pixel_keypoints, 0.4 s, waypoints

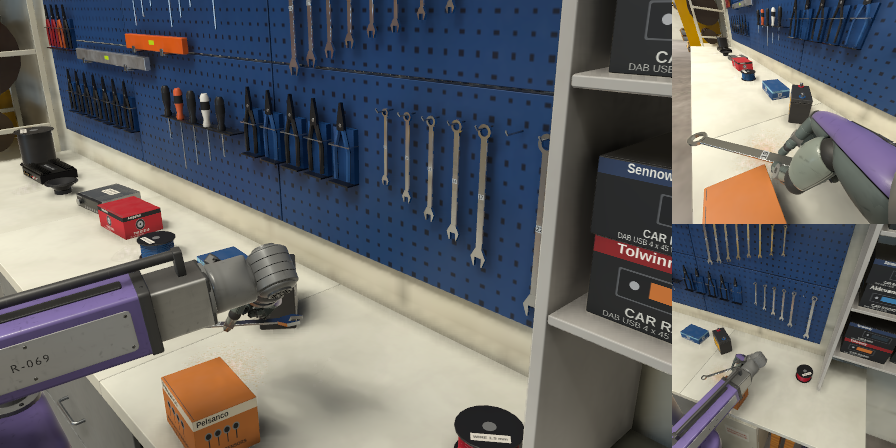R -187 176 1118, -49 77 41, 19 -36 91, 0, tips 16 37 121, 16 63 122, 7 32 70, -8 28 65, -17 31 56. Camera 1646, -3 -94 -35

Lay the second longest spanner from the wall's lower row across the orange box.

R413599507384683497387671502t501515494i502482495m500500500r500500498l501500501
